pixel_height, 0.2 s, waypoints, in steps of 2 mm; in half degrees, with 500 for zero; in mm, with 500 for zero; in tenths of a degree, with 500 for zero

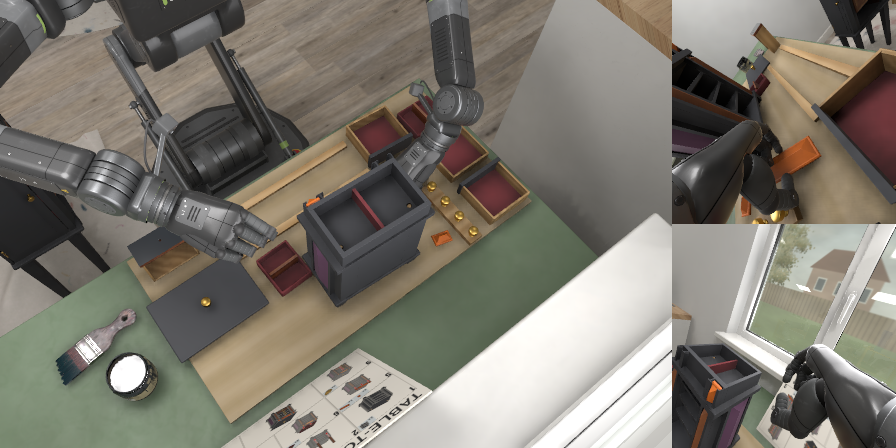R -96 799 360, 61 79 1, 70 -53 -47, 8, tips 17 29 106, 19 60 107, 6 44 68, -10 41 60, -20 38 55. L 153 1084 589, 9 98 -15, 84 0 54, 19, tips 17 -23 106, 17 -71 108, 6 -44 67, -10 -41 59, -22 -41 54. Base. Camera 1887, 1 90 43, 100 -1 0

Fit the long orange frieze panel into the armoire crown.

R264234544500500500499t500501499i500499500m500500500r499501499l500501500 L405188407500501500496t500497499i500502499m500500500r500500500l501500500 B500500500
